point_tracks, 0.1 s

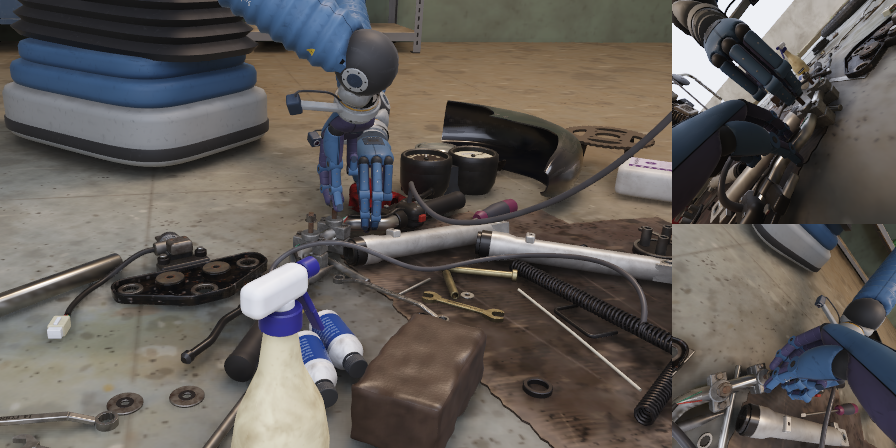R 0 -40 1063, -3 96 29, -20 -29 94, 15, tips 15 23 144, 23 53 142, 6 53 141, -9 31 70. L 52 -4 1131, 1 100 -8, -10 8 99, 19, tips 15 -26 145, 22 -62 143, 6 -58 142, -9 -36 58. Camera 442, 3 -93 -37
0: (337.0, 119.6, 1.028)
1: (337.1, 200.1, 1.047)
2: (332.7, 194.4, 1.080)
3: (0.015, 0.023, 0.144)
4: (0.023, 0.053, 0.142)
5: (0.006, 0.053, 0.141)
6: (-0.009, 0.031, 0.070)
10: (365.5, 148.6, 1.140)
11: (364.7, 221.7, 1.150)
12: (368.2, 219.8, 1.111)
13: (0.015, -0.026, 0.145)
14: (0.022, -0.062, 0.143)
15: (0.006, -0.058, 0.142)
16: (-0.009, -0.036, 0.058)

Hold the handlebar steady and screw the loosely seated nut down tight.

0: (339.8, 120.2, 1.029)
1: (333.0, 199.3, 1.054)
2: (335.5, 196.3, 1.073)
3: (0.016, 0.041, 0.144)
4: (0.022, 0.048, 0.140)
5: (0.006, 0.049, 0.139)
6: (-0.009, 0.032, 0.067)
10: (364.8, 149.5, 1.141)
11: (364.6, 222.2, 1.143)
12: (366.6, 221.0, 1.119)
13: (0.013, -0.056, 0.141)
14: (0.020, -0.039, 0.133)
15: (0.006, -0.045, 0.136)
16: (-0.009, -0.035, 0.058)
